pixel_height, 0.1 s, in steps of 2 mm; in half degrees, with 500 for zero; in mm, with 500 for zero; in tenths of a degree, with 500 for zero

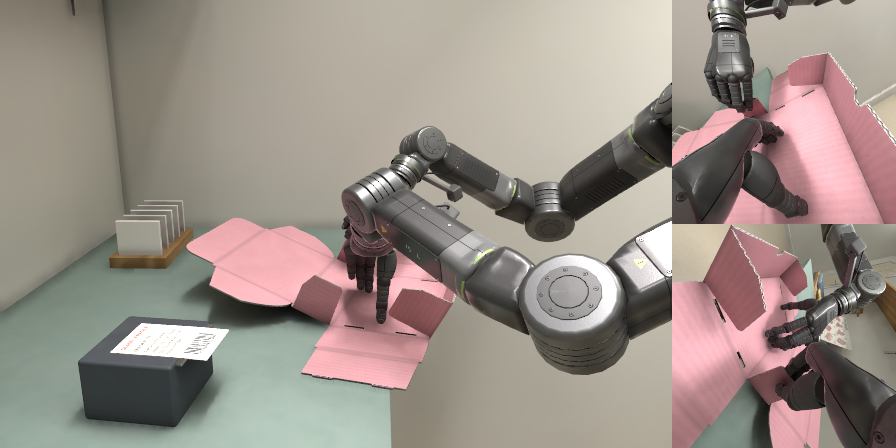R 43 338 1041, -62 78 7, -11 0 -99, 0, tips 16 44 123, 19 56 126, 3 56 125, -13 48 121, -28 51 109. L 67 384 893, 0 100 3, -1 3 -100, 96, tips 15 10 123, 21 -105 124, 1 -105 126, -13 -107 122, -28 -104 103. Base. Camera 1200, 0 28 96, 100 1 0

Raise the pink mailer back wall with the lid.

R361244430499499500500t503526487i501481492m501491495r501497499l500500500 L378301407498499500499t500498500i500500500m499506501r500500500l500498500
